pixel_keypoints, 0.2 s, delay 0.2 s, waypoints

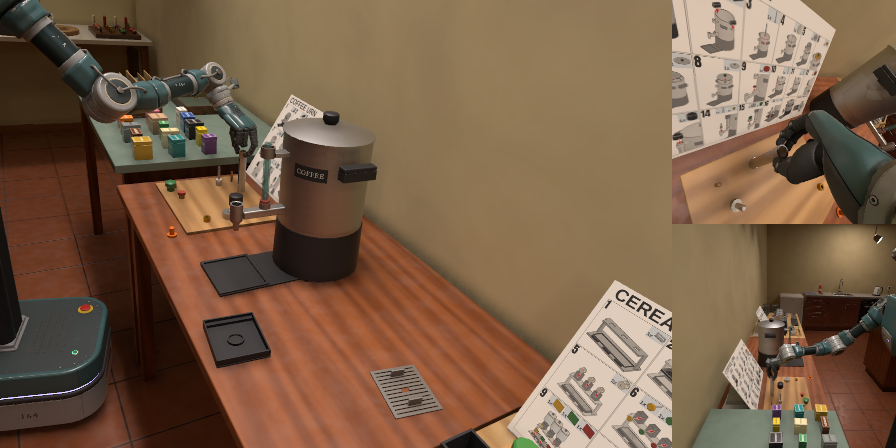R -277 -216 1508, -12 89 45, 92 27 -30, 16, tips 16 33 124, 23 64 125, 6 64 124, -10 40 64, -21 39 58. Base. Camera 656, 12 -89 -45

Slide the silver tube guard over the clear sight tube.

R408318493403378491409380494t501514495i499494498m499492498r500500496l501501497 B500500500
